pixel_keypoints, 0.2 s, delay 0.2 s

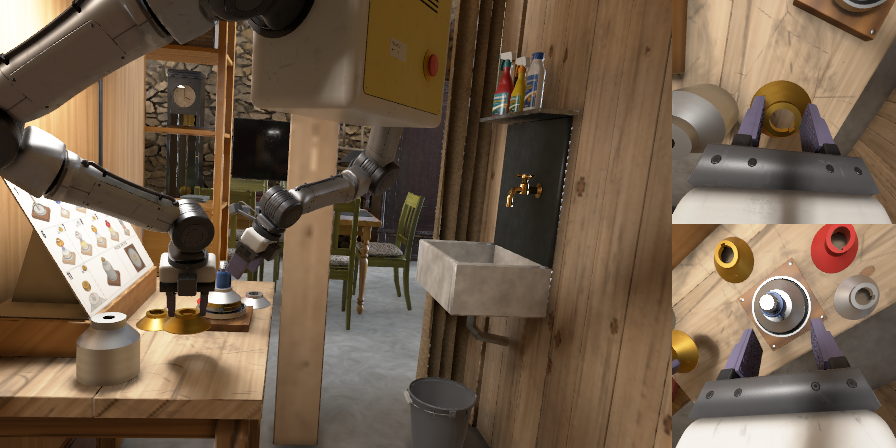R -215 99 1096, -55 79 28, 31 -12 94, 61. L -281 154 900, -15 88 46, 96 3 27, 45. Base. Camera 404, 7 -99 -14

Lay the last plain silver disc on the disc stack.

R438494586412561573421551571 L375483587380558582354561574 B500500500
